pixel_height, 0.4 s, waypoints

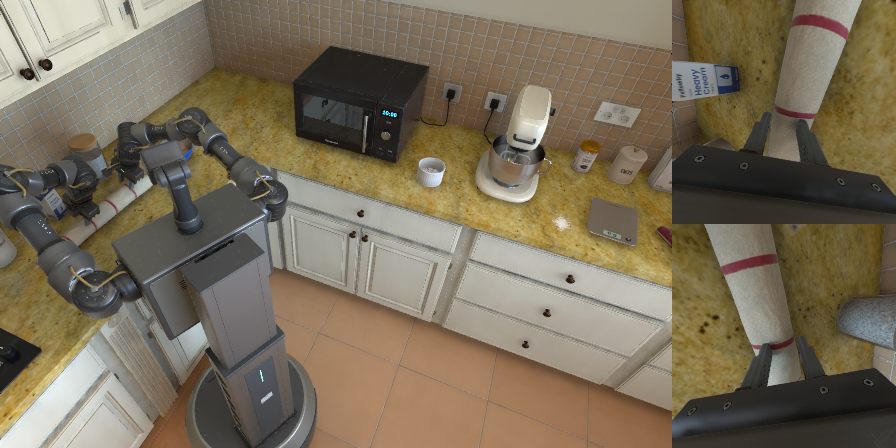R -791 1112 1275, -40 90 19, -81 -44 39, 36. L -882 1112 1081, -40 90 19, 81 44 -39, 36. Base. Camera 1398, 1 72 69, 100 -2 0

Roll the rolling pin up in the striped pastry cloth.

R117177296509500518500 L072212296509500518500 B500500500
